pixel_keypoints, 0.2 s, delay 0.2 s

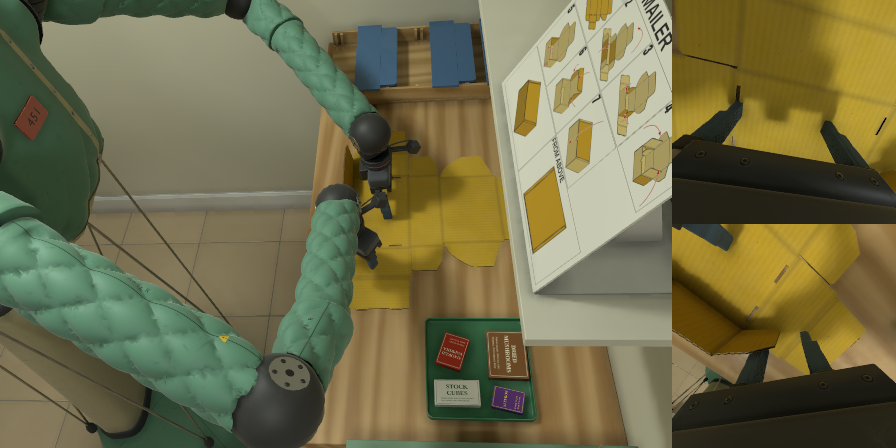R 58 72 1340, 26 50 83, 75 43 -50, 45. L 124 -70 1482, 24 59 77, -6 80 -60, 110. Base. Camera 1161, -12 -60 -79

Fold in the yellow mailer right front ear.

R522505500523528502539555506 L541412508549495507550429509
